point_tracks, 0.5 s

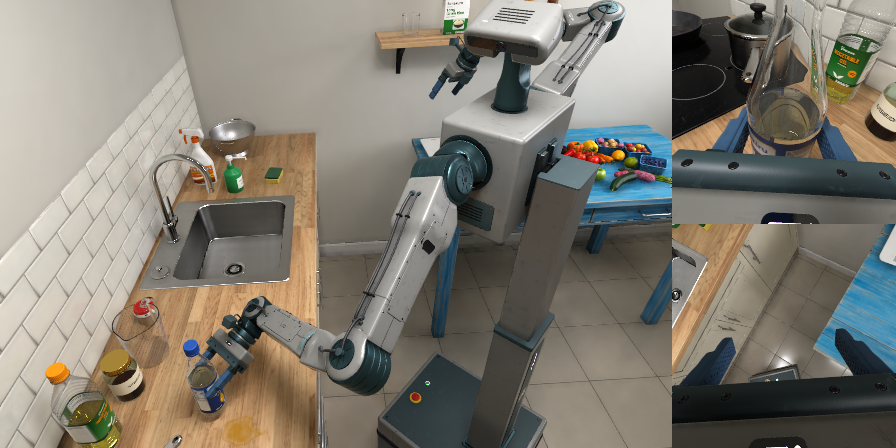R 380 -460 1520, -34 52 78, 80 -28 54, 110. L -314 373 1012, -62 71 -33, -74 -37 56, 65. Camera 1008, -5 -80 -59
0: (462.9, 64.3, 1.426)
1: (430.8, 94.2, 1.485)
2: (455.3, 89.9, 1.554)
10: (236.1, 341.4, 1.052)
11: (190.6, 372.3, 1.036)
12: (211.2, 393.6, 0.988)

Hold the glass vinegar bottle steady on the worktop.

0: (461.1, 67.3, 1.442)
1: (427.4, 94.8, 1.492)
2: (451.6, 95.0, 1.567)
10: (249.5, 324.5, 1.091)
11: (205.4, 349.1, 1.087)
12: (218.5, 369.1, 1.037)
